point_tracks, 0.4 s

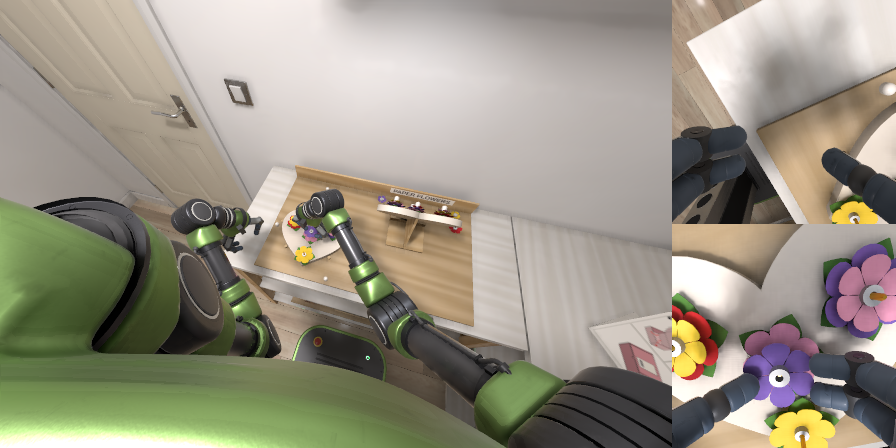R -89 30 853, 0 51 86, 91 36 -22, 34, tips 0 -26 129, 12 25 130, -12 25 131. L -301 55 782, 0 51 86, 72 -60 35, 53, tips 0 36 133, 12 -34 134, -12 -35 135. Base. Camera 811, 0 -51 -86
0: (307.9, 213.4, 0.750)
1: (304.8, 228.4, 0.859)
2: (317.5, 233.8, 0.847)
3: (0.000, -0.026, 0.129)
4: (0.012, 0.025, 0.130)
5: (-0.012, 0.025, 0.131)
10: (233.7, 220.8, 0.679)
11: (256.1, 232.4, 0.795)
12: (237.8, 245.7, 0.769)
13: (0.000, 0.036, 0.133)
14: (0.012, -0.034, 0.134)
15: (-0.012, -0.035, 0.135)
base: (0.000, 0.000, 0.000)

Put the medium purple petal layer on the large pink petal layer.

0: (308.5, 216.1, 0.765)
1: (305.8, 230.6, 0.873)
2: (317.4, 235.6, 0.862)
3: (0.000, -0.024, 0.129)
4: (0.012, 0.023, 0.130)
5: (-0.012, 0.024, 0.130)
10: (233.9, 220.7, 0.679)
11: (256.3, 232.3, 0.795)
12: (237.9, 245.6, 0.769)
14: (0.012, -0.035, 0.134)
